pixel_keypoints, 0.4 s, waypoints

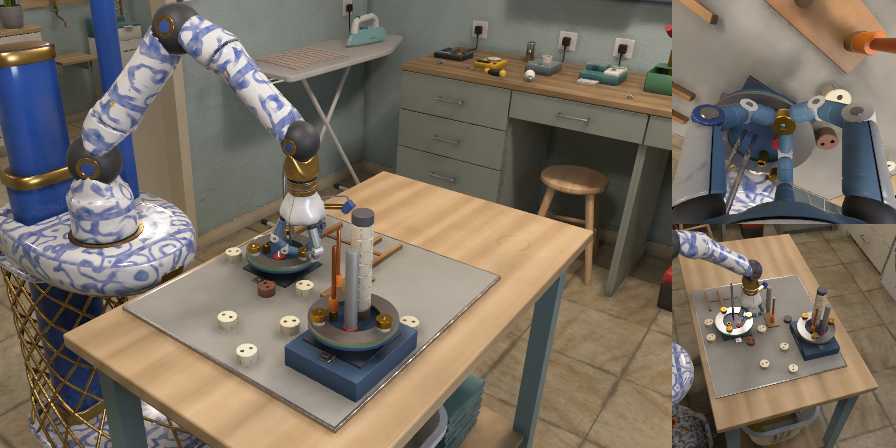R -64 64 1323, 1 86 50, -54 43 -72, 20, tips 0 -18 131, 17 5 131, -15 11 131. Base. Camera 1538, 1 -90 -45

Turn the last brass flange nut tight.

R468450492477520494463536490t500495500i503502500m497502500 B500500500
